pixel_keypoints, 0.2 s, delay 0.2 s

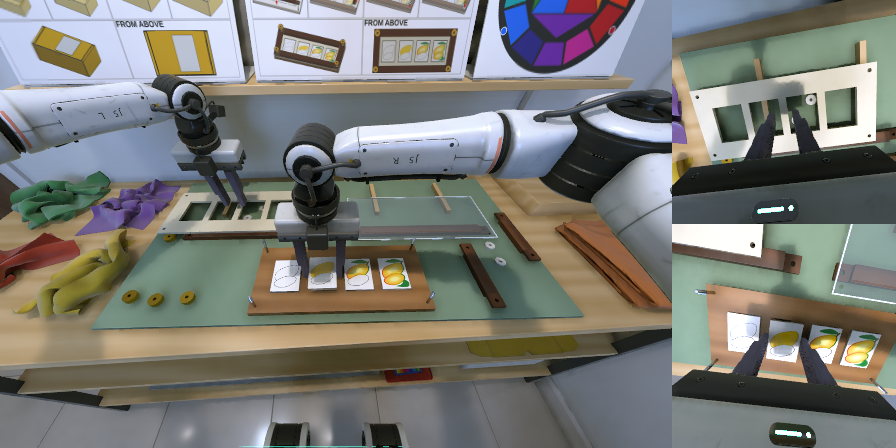R -28 94 465, 0 70 72, 100 -2 2, 57. L -268 -63 592, -1 59 81, 100 -1 2, 32. Base. Head 0 46. Camera 443, 0 -70 -72

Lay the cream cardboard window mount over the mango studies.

R480514510468569516502568513 L379408500408463500388463500 B500500500
